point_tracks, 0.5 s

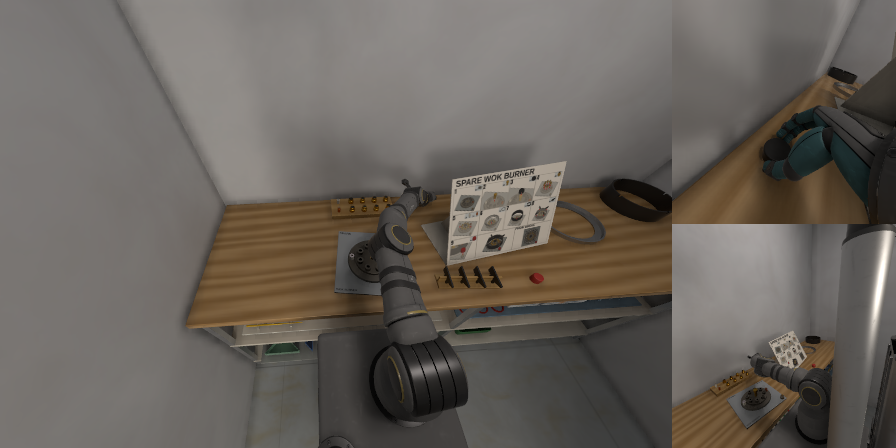R 374 -101 976, 0 17 99, 98 -22 3, 36, tips 13 15 104, 20 64 105, 6 64 105. Base. Camera 694, 0 -65 -76
0: (432.5, 191.4, 0.858)
1: (414.6, 201.2, 0.976)
2: (427.1, 198.4, 0.977)
3: (0.013, 0.015, 0.104)
4: (0.020, 0.064, 0.105)
5: (0.006, 0.064, 0.105)
base: (0.000, 0.000, 0.000)

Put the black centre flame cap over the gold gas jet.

0: (432.6, 191.5, 0.859)
1: (416.8, 200.9, 0.976)
2: (425.1, 199.0, 0.977)
3: (0.013, 0.024, 0.103)
4: (0.019, 0.057, 0.105)
5: (0.005, 0.057, 0.104)
